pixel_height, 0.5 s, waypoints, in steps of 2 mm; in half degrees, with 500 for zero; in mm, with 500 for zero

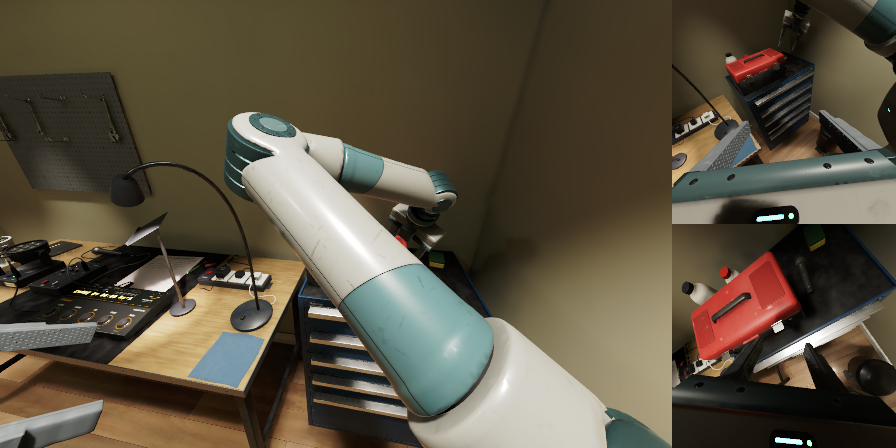R 193 349 581, -4 86 50, 65 41 -64, 75. L -281 247 162, 59 54 60, 73 -3 -69, 128. Camera 1505, 0 40 92, 100 0 0

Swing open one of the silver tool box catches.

R389251571497443453500 L080368629500500500500
